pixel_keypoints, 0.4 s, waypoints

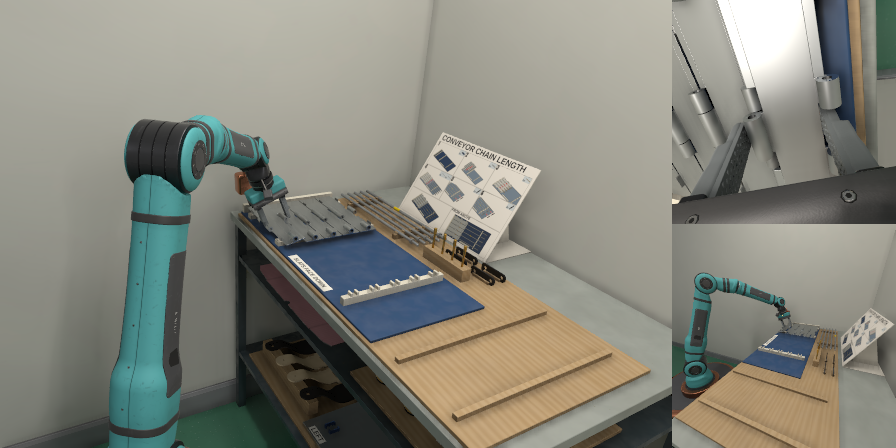R -175 -14 1622, 25 79 56, -83 48 -30, 59. Camera 705, 7 -91 -40

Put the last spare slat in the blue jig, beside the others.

R435439508452489503430500501
